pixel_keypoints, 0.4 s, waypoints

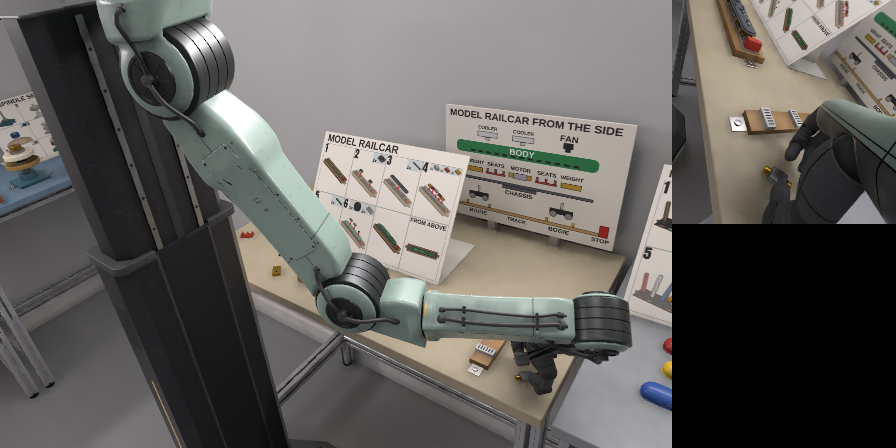R 343 264 880, 11 84 53, -11 -52 85, 17, tips 22 31 129, 23 81 130, 8 53 90, -13 49 80. Base. Camera 723, -12 -86 -51

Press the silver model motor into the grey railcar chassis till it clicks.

R695656510694742507684714512t500500500i499500500m500500499r500500500 B500500500
